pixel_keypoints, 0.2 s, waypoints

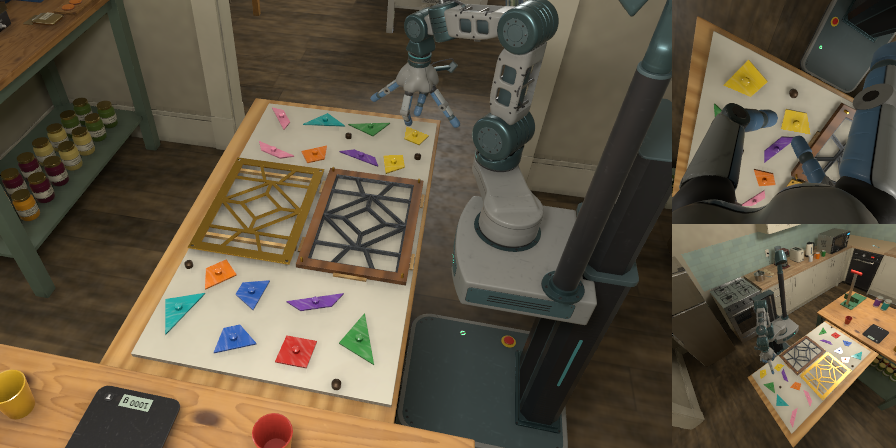R 215 -302 1596, 1 72 70, -52 59 -61, 34, tips 0 -25 158, 124 0 138, 0 28 158, -124 0 138. Base. Camera 1894, 0 -72 -70

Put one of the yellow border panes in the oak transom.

R575292503574344500568353505t500504498i500500501m500493498r500500501 B500500500
